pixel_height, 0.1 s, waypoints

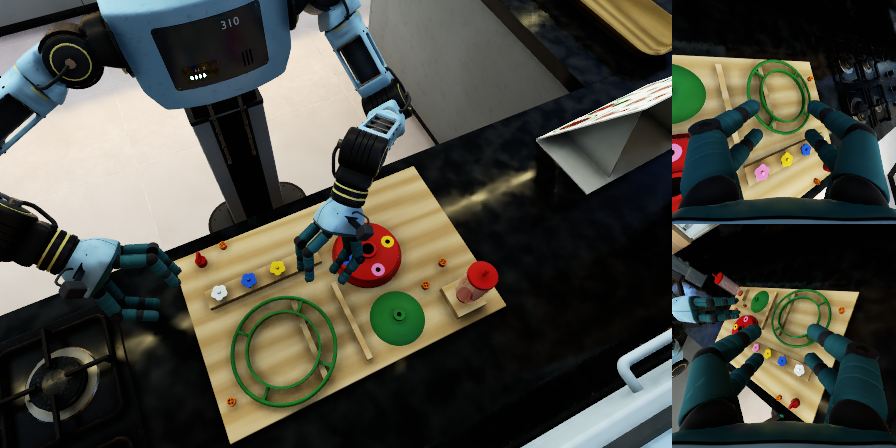R -266 627 203, 77 61 -18, -55 49 -67, 47, tips 19 -31 131, 19 32 131, -19 32 131, -19 -32 131. L -17 696 265, -30 68 -67, -86 -50 -12, 49, tips 19 32 131, 19 -33 131, -19 -33 131, -19 33 131. Base. Camera 880, 1 89 46, 100 -1 0

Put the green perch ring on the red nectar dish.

R201326183512505509499t500500500i500499500m500499500r500501500 L314310120514481499498t500499500i500501500m500501500r500499500 B500499500
